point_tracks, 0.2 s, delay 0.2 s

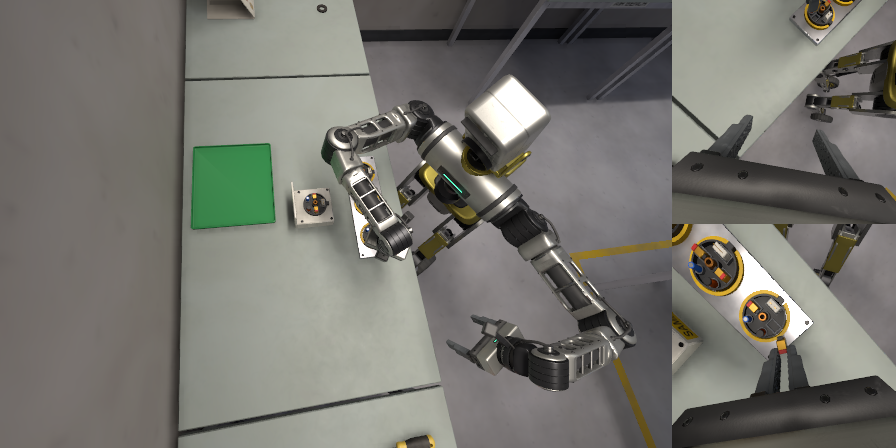R 133 71 918, -3 17 98, 92 39 -4, 11. L 320 269 769, -36 0 93, 77 -57 30, 84. Base. Camera 953, 10 -34 -93
0: (387.5, 242.4, 0.800)
1: (374.8, 244.9, 0.919)
2: (384.4, 249.0, 0.917)
10: (505.8, 349.6, 0.657)
11: (476.7, 317.3, 0.784)
12: (449.8, 345.3, 0.753)
base: (0.000, 0.000, 0.000)

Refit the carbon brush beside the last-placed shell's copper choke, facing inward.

0: (391.8, 234.4, 0.818)
1: (376.7, 239.6, 0.935)
2: (383.1, 239.1, 0.937)
10: (505.8, 349.5, 0.656)
11: (476.7, 317.3, 0.784)
12: (449.9, 345.3, 0.753)
